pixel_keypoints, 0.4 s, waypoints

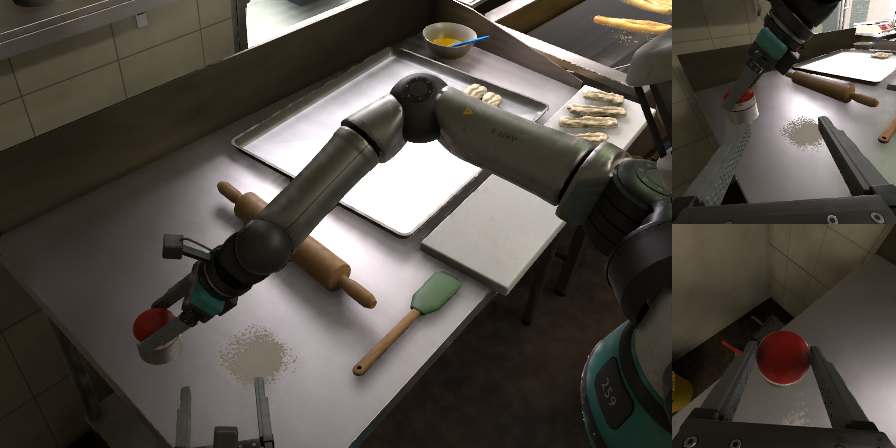R -253 141 926, -72 50 48, 4 -67 74, 60. L -142 213 834, -17 -49 85, 99 -10 14, 80. Camera 843, 2 -74 -67

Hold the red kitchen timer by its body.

R421593463358683468366628457 L390860500
